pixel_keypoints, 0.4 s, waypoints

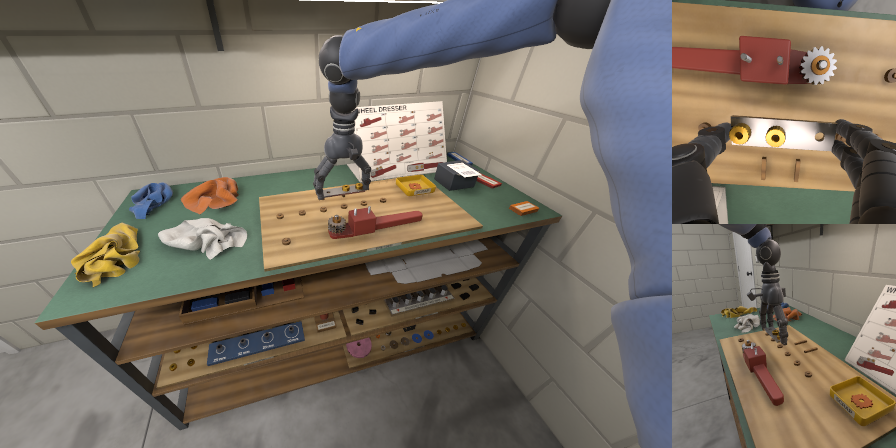R 22 -114 808, 0 79 62, -96 17 -22, 130, tips 0 -78 177, 15 75 179, -15 75 179. Camera 512, 0 -80 -60

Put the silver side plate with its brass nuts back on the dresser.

R513398430533450435490460436t500522502i500483502m500484502
